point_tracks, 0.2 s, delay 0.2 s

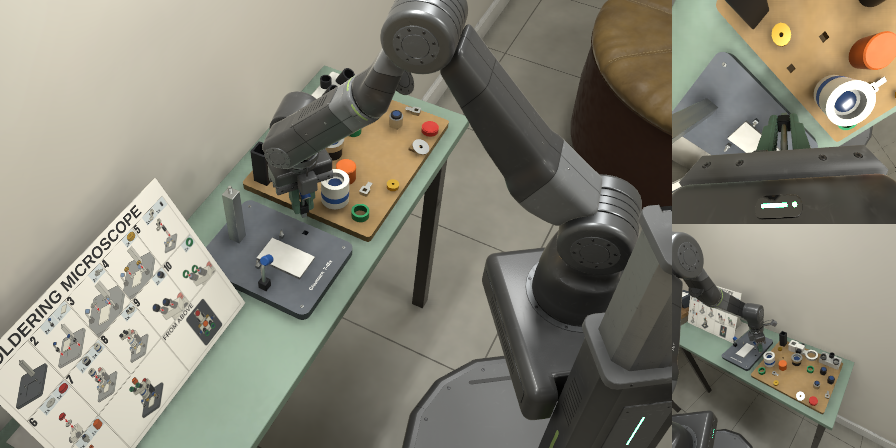R -64 -38 1567, 1 64 77, 92 -31 25, 17. Base. Camera 1236, -1 -64 -77
0: (299.0, 160.1, 1.474)
1: (292.8, 206.3, 1.562)
2: (310.5, 200.5, 1.572)
base: (0.000, 0.000, 0.000)

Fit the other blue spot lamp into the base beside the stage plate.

0: (300.1, 167.0, 1.462)
1: (296.0, 209.2, 1.556)
2: (309.7, 211.5, 1.552)
